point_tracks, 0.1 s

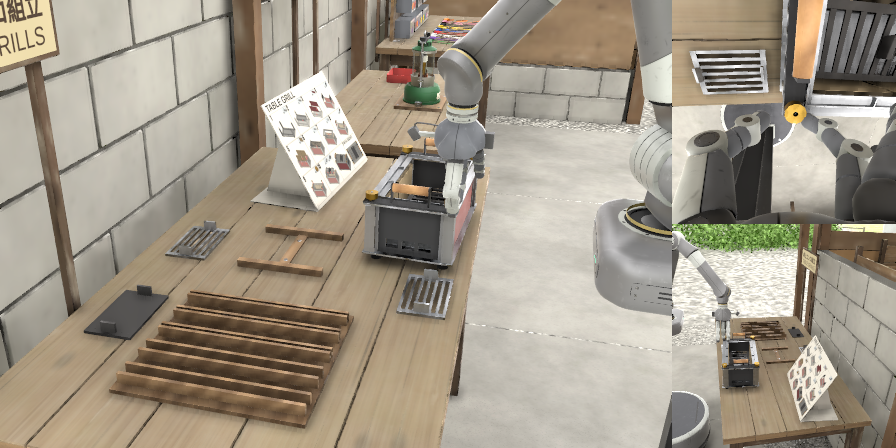R 244 -49 1443, 1 88 47, 32 -45 84, 39, tips 0 -29 176, 30 124 157, 0 32 179, -30 124 158. Base. Camera 724, 1 -91 -41
0: (458.7, 143.9, 1.387)
1: (452.1, 205.2, 1.418)
2: (457.1, 193.1, 1.467)
3: (0.000, -0.029, 0.176)
4: (0.030, 0.124, 0.157)
5: (0.000, 0.032, 0.179)
6: (-0.030, 0.124, 0.158)
base: (0.000, 0.000, 0.000)

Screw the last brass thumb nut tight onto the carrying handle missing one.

0: (464.0, 142.3, 1.397)
1: (457.8, 202.2, 1.432)
2: (461.9, 192.3, 1.473)
3: (0.000, -0.030, 0.176)
4: (0.030, 0.123, 0.158)
5: (0.000, 0.022, 0.177)
6: (-0.030, 0.123, 0.158)
